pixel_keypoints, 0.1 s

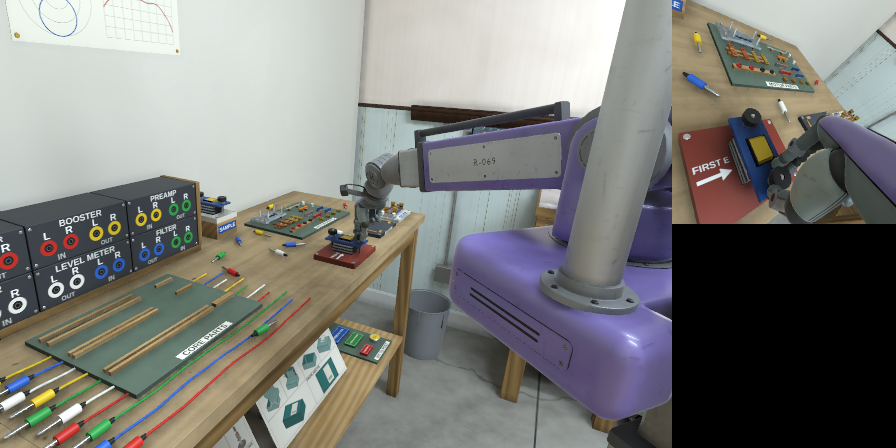R 67 32 1164, -6 95 31, -13 -32 94, 17, tips 14 32 121, 24 62 123, 6 65 123, -8 28 65, -17 31 56. Base. Camera 466, 5 -95 -32

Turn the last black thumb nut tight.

R528451500523519507526514494t502516494i499491498m500492497r500500498l500500501 B500500500
